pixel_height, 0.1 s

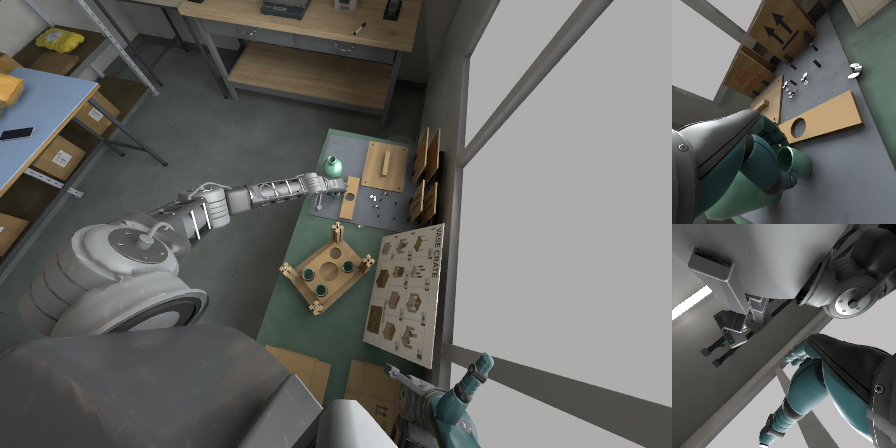R 181 307 -103, 33 -72 62, -31 -70 -65, 96, tips 15 -12 123, 21 106 124, 4 106 125, -13 107 122. L -5 887 501, -10 94 33, -95 0 -30, 35, tips 15 -24 124, 24 -75 125, 6 -74 125, -10 -41 61. Base. Head 45 69. Camera 942, 0 93 36, 100 0 0

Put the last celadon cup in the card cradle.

R498410636t500500500i500500500m500500500r500500500 L334190056500500500485t502474492i498514497m500513496r500499497 B500500500 E500500
